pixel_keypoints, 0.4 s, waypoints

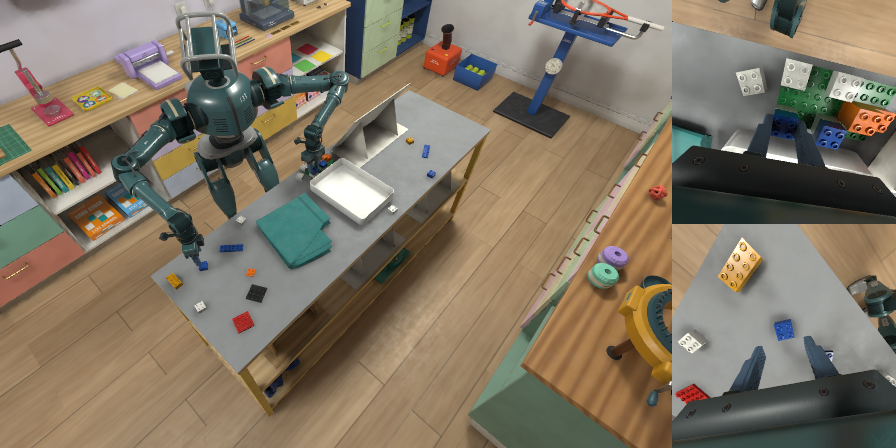R -532 124 1443, 0 61 79, -25 -77 59, 54. L -107 -262 1789, -2 64 77, 68 -55 48, 30. Base. Camera 2114, 1 -60 -80

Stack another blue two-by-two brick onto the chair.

R353520500 L476388503479415501474421505 B500500500
